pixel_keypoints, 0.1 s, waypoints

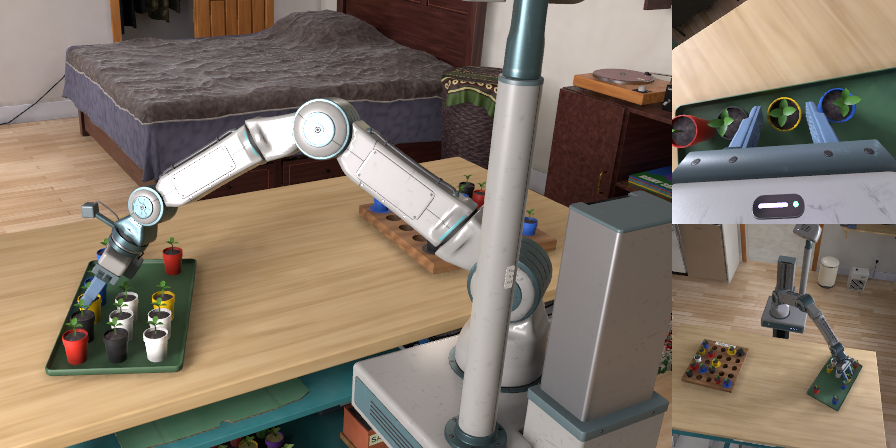R -459 131 1458, -60 74 30, -1 -39 92, 52. Base. Camera 779, 3 -92 -40

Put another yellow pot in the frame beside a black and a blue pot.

R289546506251630506262602506 B500500501
